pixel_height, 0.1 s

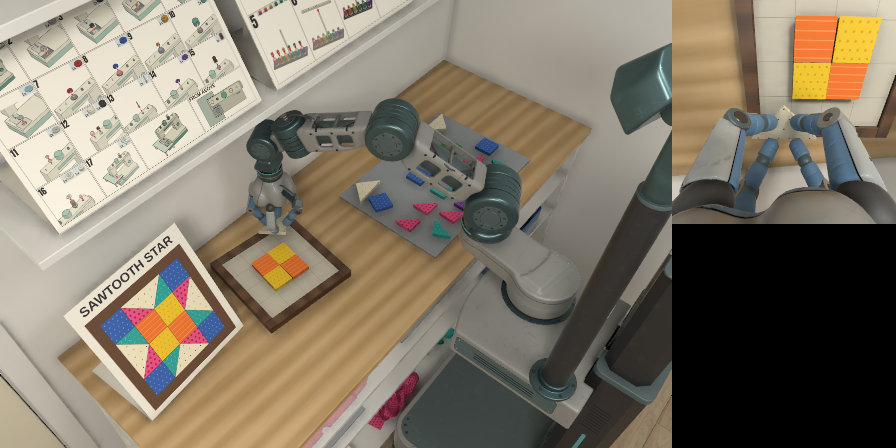R -156 1157 1007, 0 100 0, -100 0 5, 30, tips 0 -25 158, 25 0 158, 0 24 157, -24 0 157. Base. Camera 1229, 0 76 65, 100 1 0

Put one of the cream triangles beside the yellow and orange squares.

R260228069500501501485t500505498i494500497m500494498r505500498 B500500500
